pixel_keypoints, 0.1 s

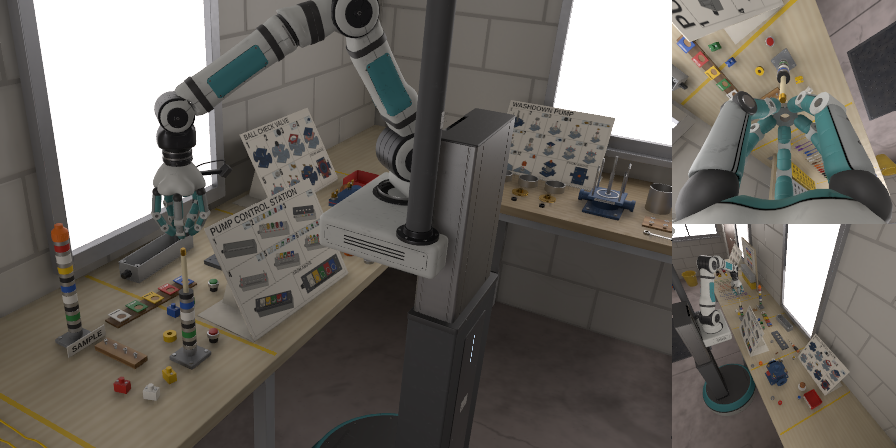R -326 8 1387, -4 90 44, -49 36 -79, 25, tips 0 -20 147, 20 -7 146, 13 17 147, -12 17 146, -18 -5 146. Base. Camera 1744, 4 -90 -43

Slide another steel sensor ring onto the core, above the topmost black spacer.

R343438508352511503341519512t500517491i479509488m487478486r513480487l520506488 B500500500
